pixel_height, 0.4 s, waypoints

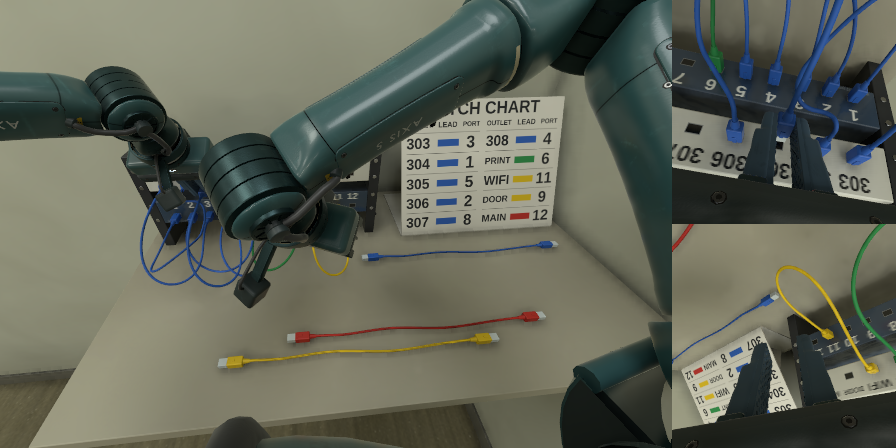R -9 268 299, 25 76 60, -93 0 38, 23. L -245 270 437, -5 85 53, -100 0 -10, 13. Base. Head -17 39. Camera 444, 0 63 78, 100 0 0

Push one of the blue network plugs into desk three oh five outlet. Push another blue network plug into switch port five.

R329237176500500500500 L203182175500500500494
